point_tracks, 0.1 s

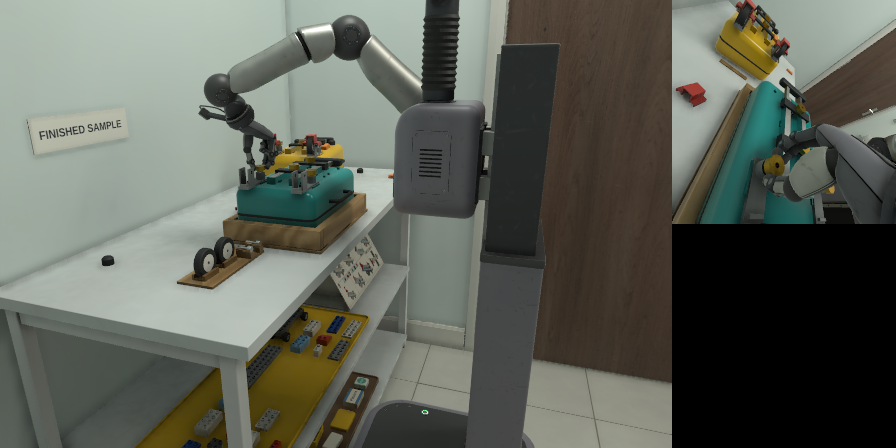R -180 -139 1166, 1 95 31, 73 -22 65, 22, tips 12 20 104, 21 55 106, 5 55 104, -8 36 47. Base. Camera 1153, -1 -95 -31
0: (256.2, 112.7, 1.130)
1: (251.9, 165.6, 1.153)
2: (266.6, 163.1, 1.180)
3: (0.012, 0.020, 0.104)
4: (0.021, 0.055, 0.106)
5: (0.005, 0.055, 0.104)
6: (-0.008, 0.036, 0.047)
base: (0.000, 0.000, 0.000)

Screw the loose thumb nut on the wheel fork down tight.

0: (256.3, 113.1, 1.130)
1: (251.8, 166.5, 1.146)
2: (266.9, 162.9, 1.187)
3: (0.013, 0.015, 0.104)
4: (0.021, 0.063, 0.106)
5: (0.005, 0.062, 0.104)
6: (-0.008, 0.035, 0.049)
